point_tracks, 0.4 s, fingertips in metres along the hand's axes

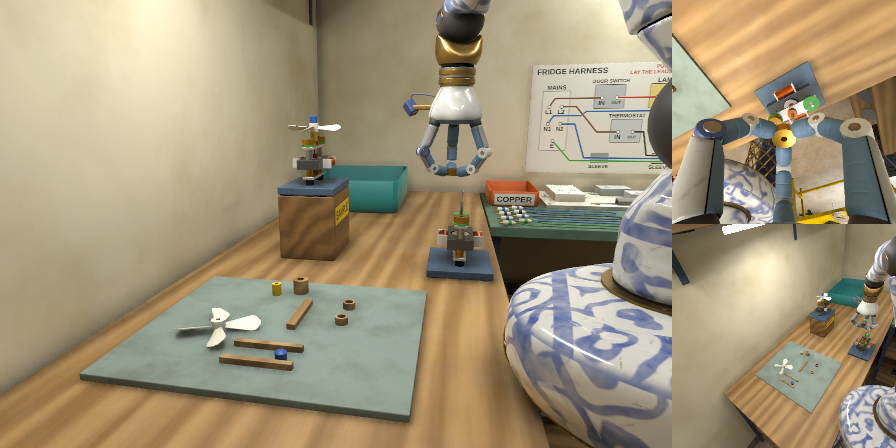R 201 -84 846, 0 97 24, 95 -8 30, 19, tips 0 -18 132, 15 8 132, -15 8 132. Base. Camera 290, -1 -97 -24
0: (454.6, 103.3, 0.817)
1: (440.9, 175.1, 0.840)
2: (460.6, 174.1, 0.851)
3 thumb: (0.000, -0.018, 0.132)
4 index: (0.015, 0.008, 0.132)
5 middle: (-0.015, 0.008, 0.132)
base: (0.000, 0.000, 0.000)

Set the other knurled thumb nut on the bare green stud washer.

0: (465.2, 125.7, 0.860)
1: (455.7, 193.2, 0.885)
2: (467.3, 192.4, 0.892)
3 thumb: (0.000, -0.012, 0.129)
4 index: (0.006, 0.003, 0.127)
5 middle: (-0.006, 0.003, 0.127)
